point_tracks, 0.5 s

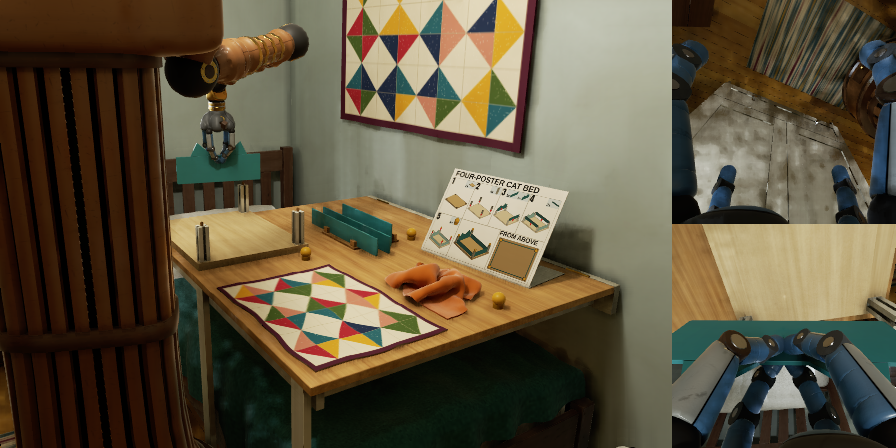R -430 -241 2133, -2 94 33, -93 -14 35, 5, tips 0 -11 178, 11 -1 176, -2 13 177, -13 2 177. L -1032 22 1978, -2 96 29, 98 -4 20, 195, tips 0 110 179, 110 0 179, 0 -110 179, -110 0 179. Base. Camera 645, 2 -96 -29
0: (217.0, 125.5, 2.093)
1: (221.4, 158.2, 2.128)
2: (215.7, 157.6, 2.137)
3: (0.000, -0.011, 0.178)
4: (0.011, -0.001, 0.176)
5: (-0.002, 0.013, 0.177)
6: (-0.013, 0.002, 0.177)
10: (29.2, 195.6, 1.944)
11: (67.6, 228.2, 2.000)
12: (-0.4, 231.0, 1.957)
13: (0.000, 0.110, 0.179)
14: (0.110, 0.000, 0.179)
15: (0.000, -0.110, 0.179)
16: (-0.110, 0.000, 0.179)
base: (0.000, 0.000, 0.000)

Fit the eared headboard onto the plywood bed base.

0: (199.9, 130.7, 2.113)
1: (204.1, 163.0, 2.152)
2: (199.2, 162.5, 2.156)
3: (-0.003, 0.011, 0.163)
4: (-0.016, 0.012, 0.155)
5: (0.007, -0.019, 0.153)
6: (0.019, -0.016, 0.152)
10: (29.2, 195.6, 1.944)
11: (67.6, 228.2, 2.000)
12: (-0.5, 231.0, 1.957)
